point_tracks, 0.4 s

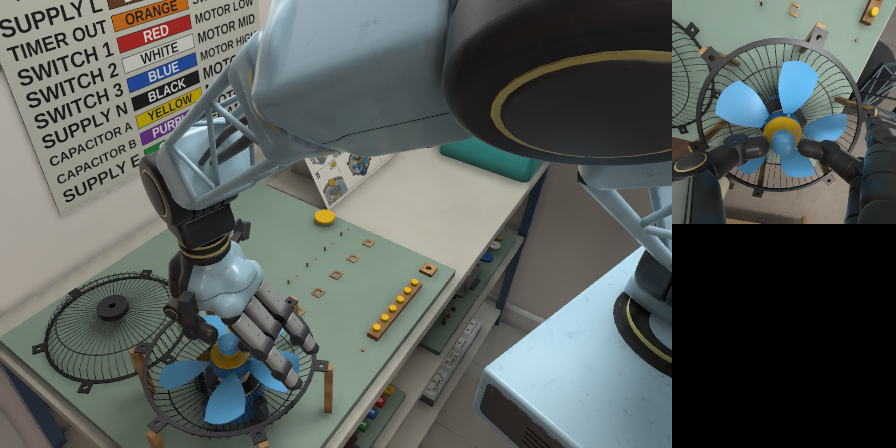R -151 169 743, 3 79 62, 94 18 -28, 33, tips 0 -30 157, 30 110 169, 0 26 159, -30 110 169. Base. Camera 763, 2 -78 -63
0: (213.7, 281.9, 0.669)
1: (211.9, 338.4, 0.750)
2: (245.1, 347.5, 0.736)
3: (0.000, -0.030, 0.157)
4: (0.030, 0.110, 0.169)
5: (0.000, 0.026, 0.159)
6: (-0.030, 0.110, 0.169)
base: (0.000, 0.000, 0.000)

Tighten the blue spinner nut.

0: (213.9, 282.9, 0.668)
1: (211.0, 341.9, 0.746)
2: (246.8, 344.3, 0.740)
3: (0.000, -0.029, 0.158)
4: (0.030, 0.123, 0.158)
5: (0.000, 0.026, 0.160)
6: (-0.030, 0.124, 0.157)
